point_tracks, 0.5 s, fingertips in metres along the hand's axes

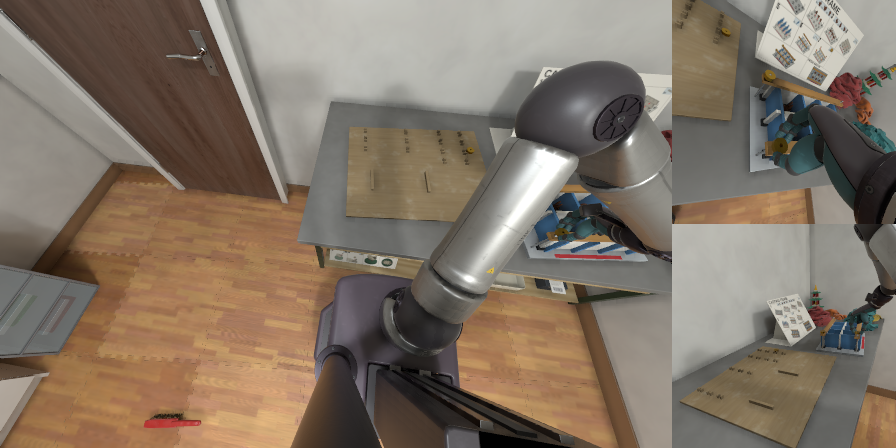R 609 22 597, 0 44 90, 52 -77 38, 20, tips 15 29 124, 24 63 126, 6 64 125, -10 43 56, -22 42 51. Base. Camera 672, 0 -44 -90
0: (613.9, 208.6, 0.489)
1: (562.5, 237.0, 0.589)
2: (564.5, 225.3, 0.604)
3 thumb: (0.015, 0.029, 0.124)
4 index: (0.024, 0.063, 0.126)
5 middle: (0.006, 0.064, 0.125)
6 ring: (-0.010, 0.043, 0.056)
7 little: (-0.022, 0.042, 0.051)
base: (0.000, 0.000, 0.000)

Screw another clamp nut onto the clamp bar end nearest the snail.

0: (610.4, 210.3, 0.495)
1: (560.5, 235.8, 0.598)
2: (561.8, 228.6, 0.608)
3 thumb: (0.017, 0.043, 0.121)
4 index: (0.023, 0.056, 0.123)
5 middle: (0.006, 0.059, 0.123)
7 little: (-0.021, 0.042, 0.051)
